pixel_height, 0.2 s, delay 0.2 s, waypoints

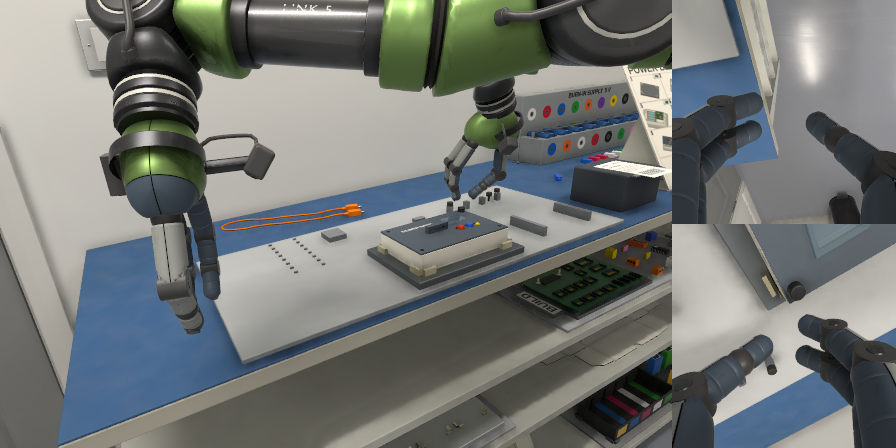R 220 224 712, -29 94 18, -95 -27 -14, 17, tips 0 -17 145, 12 19 151, -12 16 147. L -137 181 311, 0 100 0, 20 0 -98, 32, tips 0 25 146, 12 -24 147, -12 -24 147. Base. Camera 308, -3 36 93, 100 7 0

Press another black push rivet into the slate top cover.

R452182072503511498499t500500500i500497496m500500500 L194298126500500500501i500499500m500499501 B500500500
